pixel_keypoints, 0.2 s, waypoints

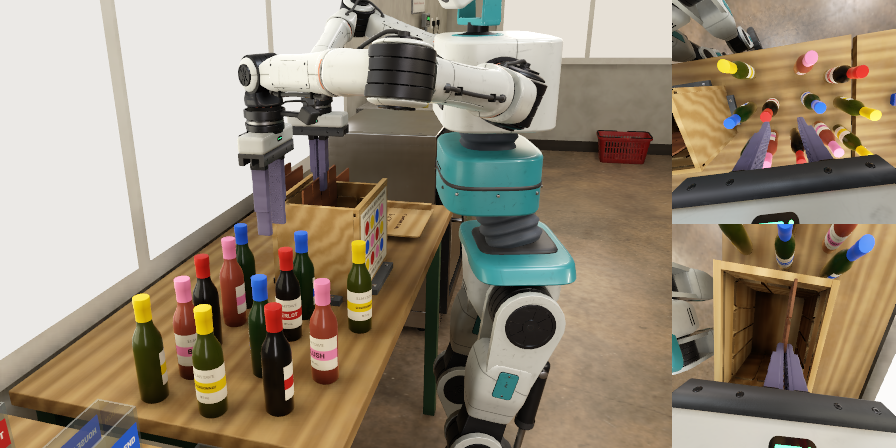R -36 -90 1419, 3 94 34, -95 -7 29, 3. L -113 -3 1095, 3 94 34, -31 33 -89, 50. Base. Camera 614, -3 -94 -34

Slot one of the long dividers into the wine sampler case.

R482409517488484517481483516 L431398500 B500500500
